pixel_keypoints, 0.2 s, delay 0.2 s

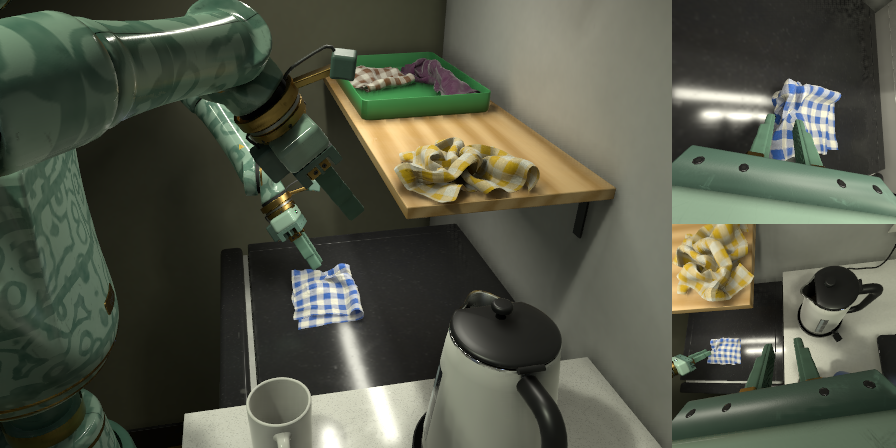R 10 -27 629, 54 62 57, 34 46 -82, 28. L -43 76 1164, 54 83 11, -4 16 -99, 26. Base. Camera 679, -1 -87 -48

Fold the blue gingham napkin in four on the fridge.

R444346500 L440467455472547472472534477 B500500500
